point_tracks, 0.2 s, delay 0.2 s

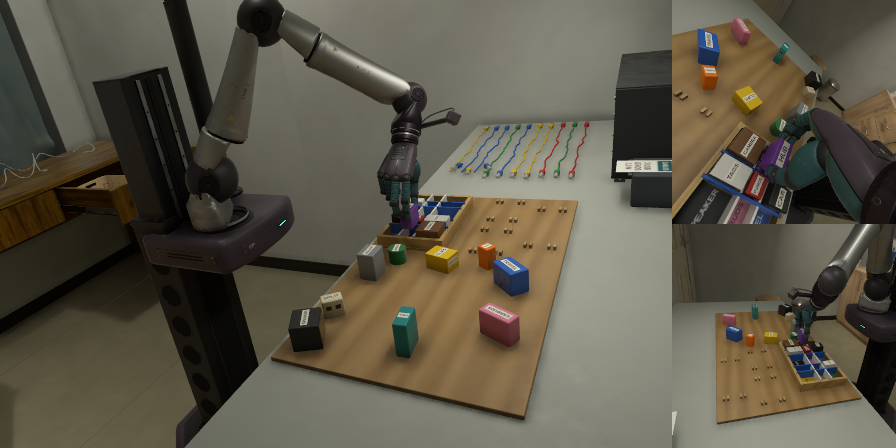R 158 -36 1089, 16 90 39, -43 42 -80, 43, tips 17 18 125, 20 76 126, 3 75 126, -10 40 66, -21 39 60. Base. Camera 1300, -17 -90 -40
0: (402.4, 153.1, 1.041)
1: (412.8, 200.8, 1.113)
2: (403.7, 212.4, 1.064)
3: (0.017, 0.018, 0.125)
4: (0.020, 0.076, 0.126)
5: (0.003, 0.075, 0.126)
6: (-0.010, 0.040, 0.066)
7: (-0.021, 0.039, 0.060)
base: (0.000, 0.000, 0.000)

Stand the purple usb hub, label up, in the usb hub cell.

0: (402.1, 156.9, 1.045)
1: (411.5, 205.6, 1.111)
2: (404.4, 214.5, 1.073)
3: (0.016, 0.029, 0.124)
4: (0.020, 0.072, 0.125)
5: (0.003, 0.068, 0.124)
